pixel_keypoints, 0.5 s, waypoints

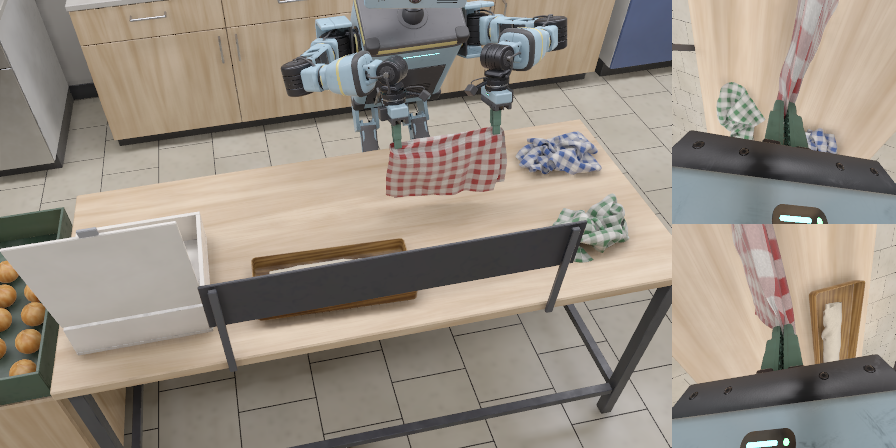R 173 -227 1794, 11 88 46, 17 44 -88, 3. L 459 -273 1828, 9 88 46, -16 -45 88, 4. Base. Camera 1386, -3 -70 -71

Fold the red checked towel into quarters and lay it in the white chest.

R562322472564385466566388470 L669300473666361473672366468 B500500500
